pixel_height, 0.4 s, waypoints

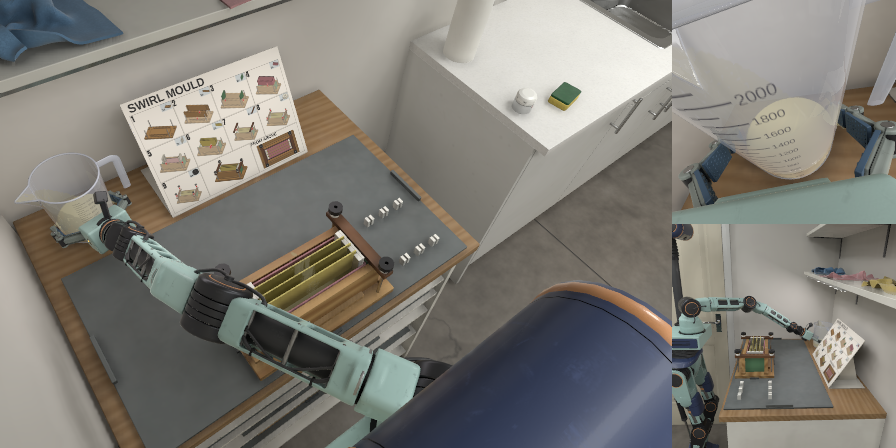R -544 1014 716, -68 44 59, 66 1 75, 138. Base. Camera 1052, 6 82 57, 100 -8 0

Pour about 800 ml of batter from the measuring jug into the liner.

R082211038500500500460 B500500500
